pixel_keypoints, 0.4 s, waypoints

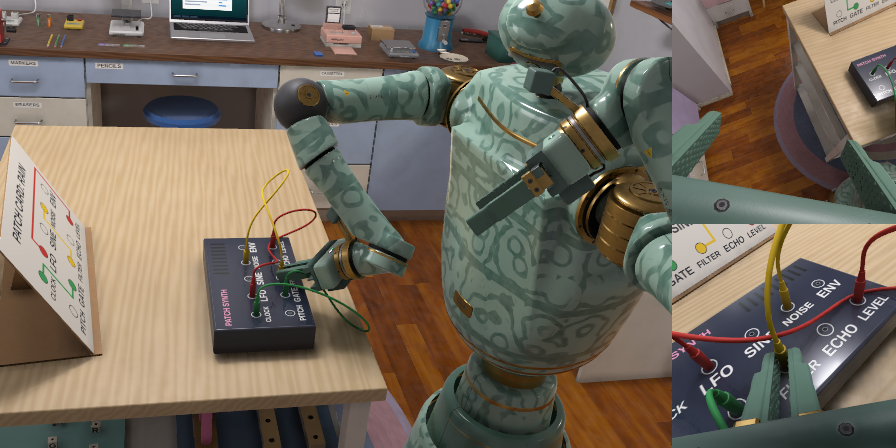R -90 88 1372, -85 19 49, 39 -41 83, 10. L 167 -13 852, -75 57 32, 26 -18 95, 110. Base. Camera 1604, 10 -87 -48

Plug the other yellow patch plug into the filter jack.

R506555499445579496455563502 L737385500 B500500500
